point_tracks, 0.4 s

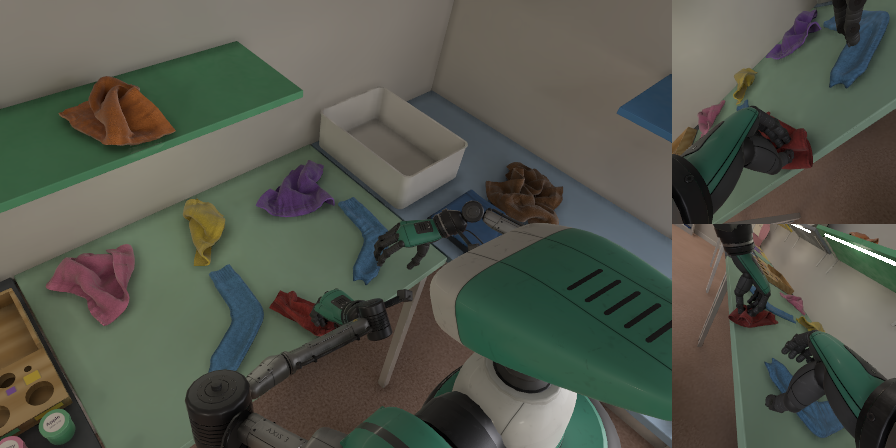R 146 95 1229, -40 67 63, -91 -17 -39, 71, tips 15 4 124, 21 89 125, 4 89 125, -13 90 122, -27 91 108. L -3 222 1152, -15 61 77, 57 70 -44, 7, tips 15 -37 124, 21 -59 125, 4 -60 125, -13 -56 122, -28 -57 109. Base. Camera 1015, 9 -68 -72
0: (419.2, 229.0, 1.154)
1: (410.4, 264.3, 1.246)
2: (378.5, 259.0, 1.211)
3: (0.015, 0.004, 0.124)
4: (0.021, 0.089, 0.125)
5: (0.004, 0.089, 0.125)
6: (-0.013, 0.090, 0.122)
7: (-0.027, 0.091, 0.108)
10: (342.4, 293.1, 1.059)
11: (337.1, 324.2, 1.146)
12: (330.4, 315.0, 1.158)
13: (0.015, -0.037, 0.124)
14: (0.021, -0.059, 0.125)
15: (0.004, -0.060, 0.125)
16: (-0.013, -0.056, 0.122)
17: (-0.028, -0.057, 0.109)
base: (0.000, 0.000, 0.000)

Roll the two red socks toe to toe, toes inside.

0: (419.2, 229.0, 1.154)
1: (410.3, 264.3, 1.246)
2: (378.6, 259.0, 1.211)
3: (0.015, 0.003, 0.124)
5: (0.004, 0.090, 0.125)
7: (-0.027, 0.092, 0.109)
10: (341.2, 291.8, 1.061)
11: (337.2, 324.2, 1.146)
12: (330.5, 315.3, 1.158)
13: (0.015, -0.036, 0.124)
14: (0.021, -0.057, 0.125)
15: (0.004, -0.059, 0.125)
16: (-0.013, -0.054, 0.122)
17: (-0.028, -0.056, 0.109)
